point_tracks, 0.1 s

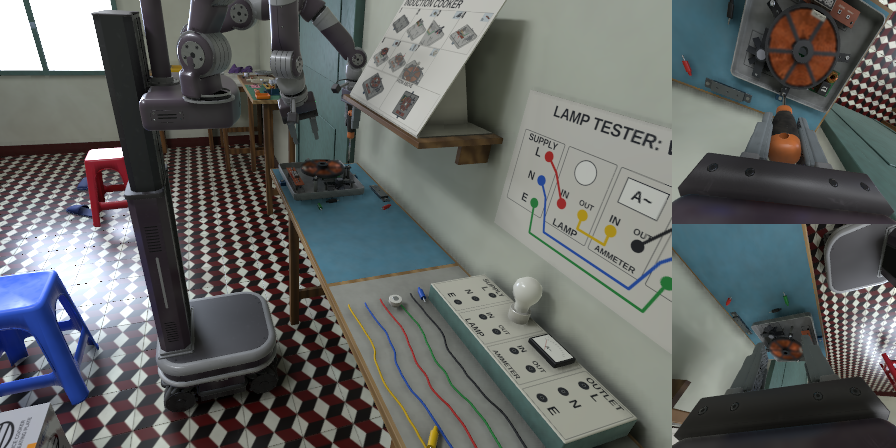R -86 -249 1126, 14 60 79, -97 24 0, 48. L 58 -365 1451, -6 87 49, -50 -45 74, 33. Base. Camera 603, 5 -87 -49
0: (295.1, 99.2, 1.031)
1: (316.2, 132.1, 1.126)
2: (292.8, 137.7, 1.126)
10: (353.5, 88.7, 1.392)
11: (347.0, 120.9, 1.471)
12: (354.7, 124.8, 1.432)
base: (0.000, 0.000, 0.000)

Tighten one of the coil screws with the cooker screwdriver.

0: (295.0, 99.2, 1.032)
1: (316.2, 132.1, 1.126)
2: (292.7, 137.7, 1.126)
10: (353.2, 88.6, 1.394)
11: (345.6, 121.6, 1.461)
12: (355.9, 123.8, 1.443)
